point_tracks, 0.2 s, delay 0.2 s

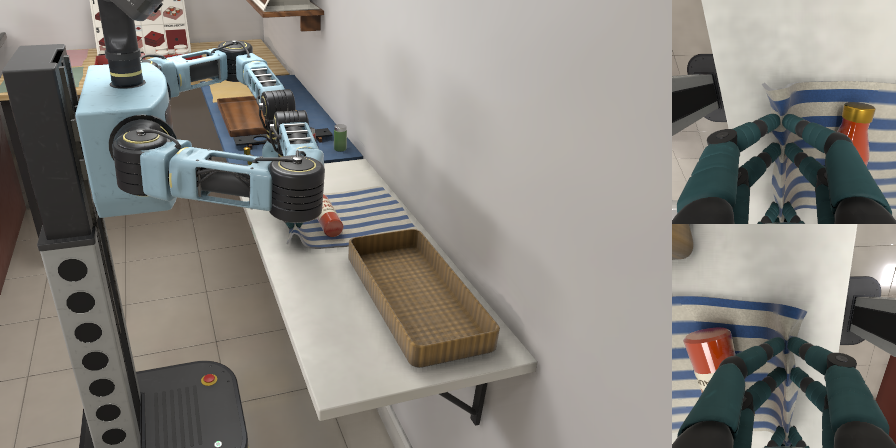R -96 -14 1366, -1 87 50, -96 12 -23, 1, tips 18 -6 132, 19 11 132, -19 13 131, -19 -5 132. L -136 -84 1485, -1 86 50, 96 -13 24, 1, tips 18 6 130, 19 -11 130, -19 -10 132, -19 8 133. Base. Camera 730, 1 -87 -50
0: (291.5, 169.3, 1.306)
1: (297.4, 216.5, 1.368)
2: (288.4, 217.6, 1.363)
3: (0.018, -0.006, 0.132)
4: (0.019, 0.011, 0.132)
5: (-0.019, 0.013, 0.131)
6: (-0.019, -0.005, 0.132)
10: (278.7, 144.3, 1.425)
11: (284.5, 188.7, 1.488)
12: (276.2, 189.6, 1.483)
13: (0.018, 0.006, 0.130)
14: (0.019, -0.011, 0.130)
15: (-0.019, -0.010, 0.132)
16: (-0.019, 0.008, 0.133)
base: (0.000, 0.000, 0.000)

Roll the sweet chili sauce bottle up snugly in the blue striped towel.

0: (295.4, 164.9, 1.303)
1: (300.9, 212.4, 1.365)
2: (292.3, 213.5, 1.361)
3: (0.018, 0.018, 0.118)
4: (0.019, -0.024, 0.110)
5: (-0.019, -0.019, 0.112)
6: (-0.019, 0.026, 0.110)
10: (281.8, 140.3, 1.422)
11: (287.4, 185.0, 1.485)
12: (279.5, 185.8, 1.480)
13: (0.019, -0.012, 0.119)
14: (0.019, 0.017, 0.113)
15: (-0.019, 0.024, 0.110)
16: (-0.019, -0.026, 0.109)
